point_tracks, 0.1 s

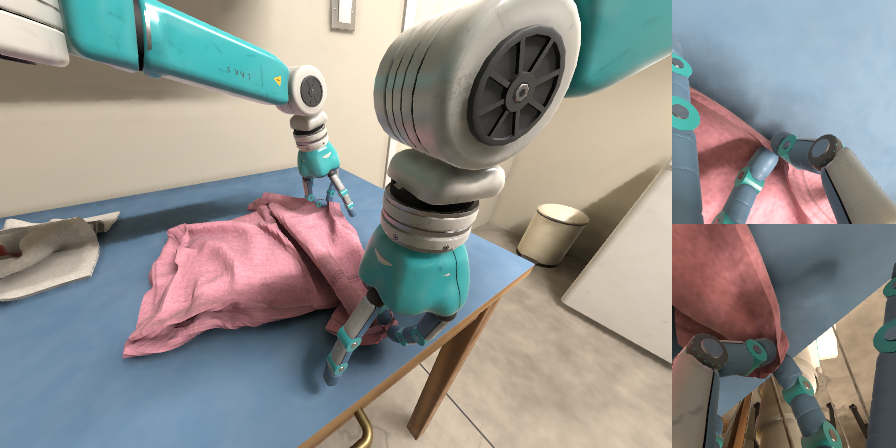R 62 111 231, 0 85 53, 52 45 -73, 0, tips 0 -15 121, 83 0 119, 0 -2 122, -76 0 122. L -15 -55 496, 21 73 66, 75 -55 37, 0, tips 0 -2 121, 81 0 120, 0 -15 121, -75 0 122. Base. Head 3 32. Camera 253, 0 -85 -52
0: (418.2, 235.2, 0.167)
1: (388.3, 323.3, 0.238)
2: (402.1, 338.9, 0.223)
3: (0.000, -0.015, 0.121)
4: (0.083, 0.000, 0.119)
5: (0.000, -0.002, 0.122)
6: (-0.076, 0.000, 0.122)
10: (313.2, 146.6, 0.417)
11: (331.4, 195.8, 0.500)
12: (324.5, 200.4, 0.492)
13: (0.000, -0.002, 0.121)
14: (0.081, 0.000, 0.120)
15: (0.000, -0.015, 0.121)
16: (-0.075, 0.000, 0.122)
base: (0.000, 0.000, 0.000)
head: (0.050, 0.551)

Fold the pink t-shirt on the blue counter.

0: (431.9, 228.7, 0.174)
1: (398.9, 316.4, 0.244)
2: (413.0, 331.1, 0.230)
3: (0.000, 0.007, 0.106)
4: (0.085, 0.000, 0.117)
5: (0.000, -0.032, 0.090)
10: (318.1, 146.8, 0.421)
11: (337.8, 193.1, 0.507)
12: (331.3, 198.1, 0.500)
13: (0.000, -0.024, 0.102)
14: (0.085, 0.000, 0.117)
15: (0.000, 0.017, 0.097)
head: (0.048, 0.551)
